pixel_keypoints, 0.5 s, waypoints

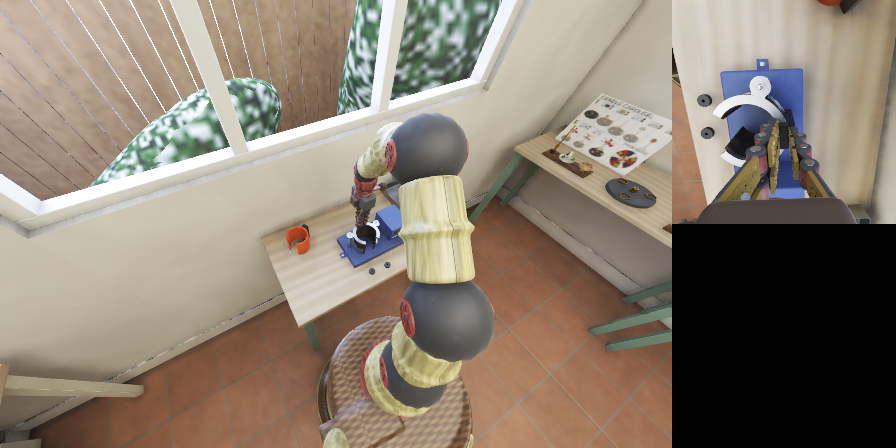R 99 -12 978, 0 59 81, -48 -71 51, 11. Camera 923, 0 -60 -80

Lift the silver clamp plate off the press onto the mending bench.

R526454455525487462522482456
